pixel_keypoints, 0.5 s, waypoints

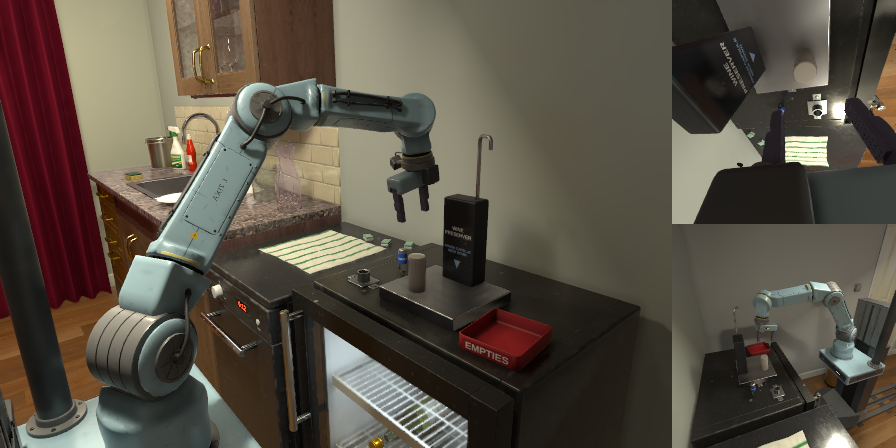R 190 -39 1003, 17 91 37, -79 35 -51, 61. Base. Camera 474, -4 -96 -28

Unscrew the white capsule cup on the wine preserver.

R594438532611514507577520533 B500500500
